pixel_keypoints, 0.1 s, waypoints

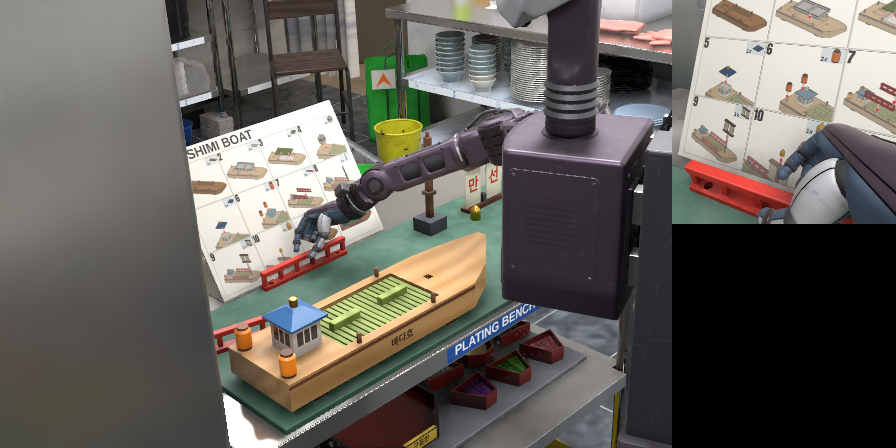R -61 51 1802, -40 92 -2, -66 -28 70, 18, tips 13 18 104, 13 61 105, 5 36 62, -8 33 56, -18 32 50. Base. Camera 1673, -7 -91 -42

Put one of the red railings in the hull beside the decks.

R493459502473547503463539501t500503499i500497499m500500499r500500500l500500499 B500500500
